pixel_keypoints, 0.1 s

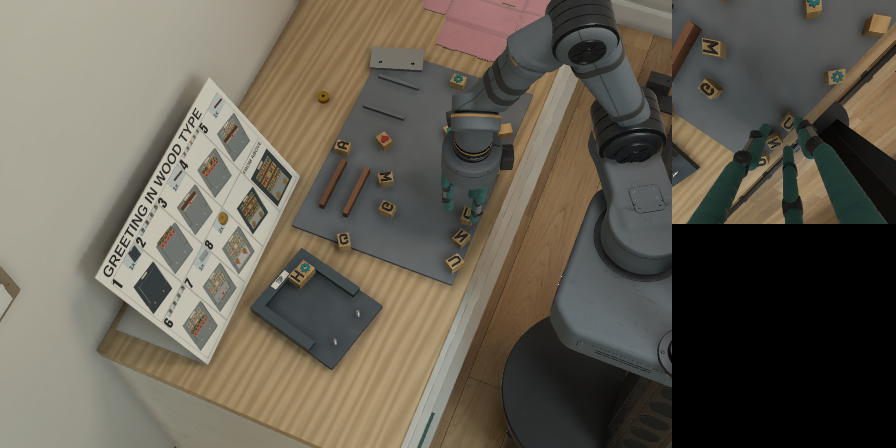R 239 -37 1779, 6 46 88, 51 -77 37, 44. Base. Camera 1644, -6 -47 -88

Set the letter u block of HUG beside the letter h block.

R635416504626488503637446504 B500500500
